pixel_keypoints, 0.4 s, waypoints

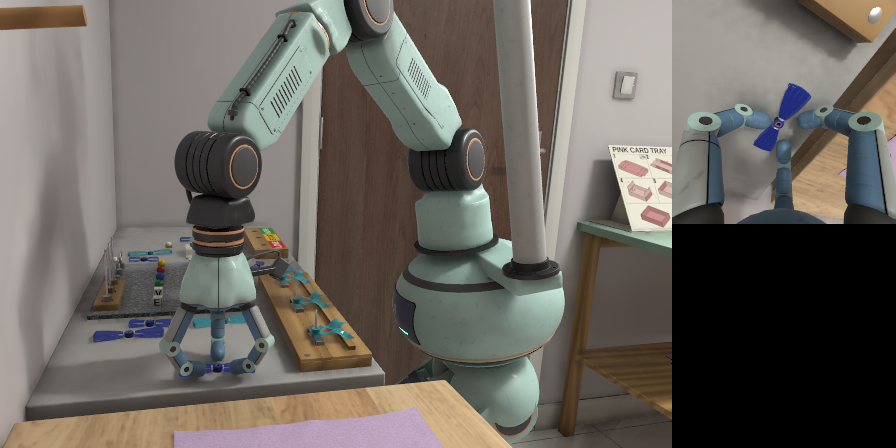R -145 178 670, -5 98 19, 21 20 -96, 34, tips 0 -25 133, 21 12 133, -22 12 133. Base. Camera 314, 4 -98 -19

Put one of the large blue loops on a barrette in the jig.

R382584504382708506382740499t500500500i500500500m500500500 B500500500
